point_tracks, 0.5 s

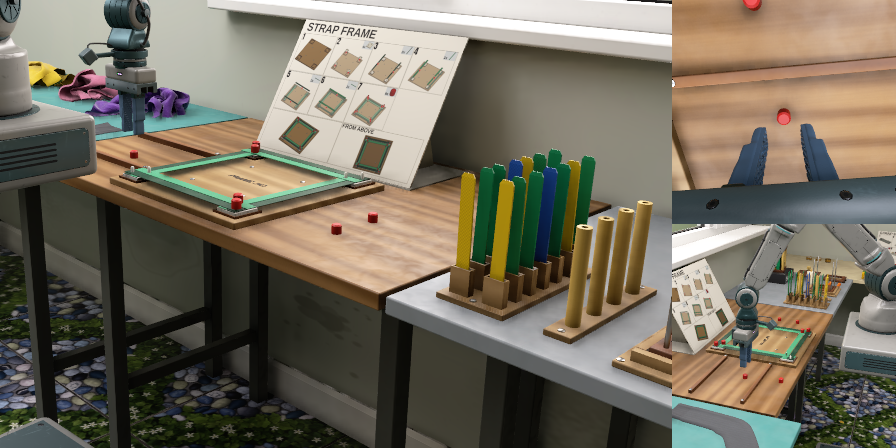R -403 -193 1718, -3 95 30, -72 -23 66, 30. Base. Camera 422, 3 -95 -31
0: (129.1, 65.0, 1.681)
1: (139.1, 127.9, 1.701)
2: (124.9, 123.9, 1.734)
base: (0.000, 0.000, 0.000)

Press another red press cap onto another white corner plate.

0: (129.7, 72.5, 1.686)
1: (139.4, 135.2, 1.706)
2: (125.2, 131.0, 1.739)
